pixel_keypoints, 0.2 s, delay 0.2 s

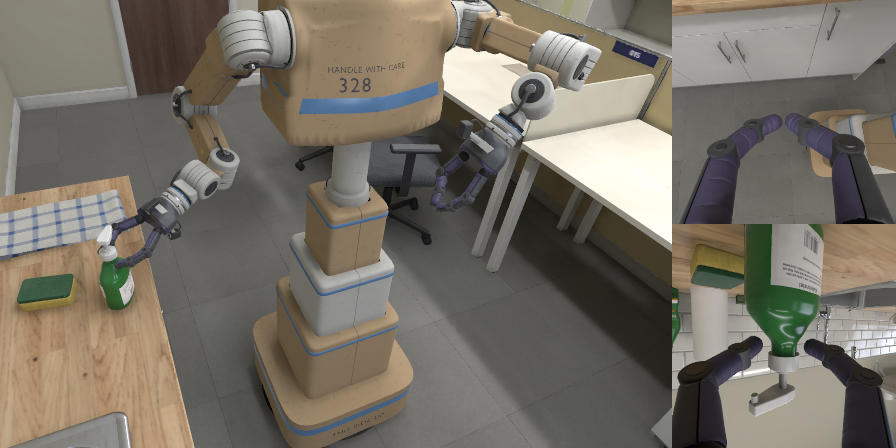R -438 63 937, -60 68 -42, 79 42 -44, 39, tips 0 -29 146, 0 27 146. L 190 -40 866, -61 74 28, -39 -59 70, 2, tips 0 9 146, 0 -9 146. Camera 776, 7 -78 -62

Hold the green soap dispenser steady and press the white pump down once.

R321487494266538496286560493t500498500i500503501 L648389500598460502607472498t500500500i500500500
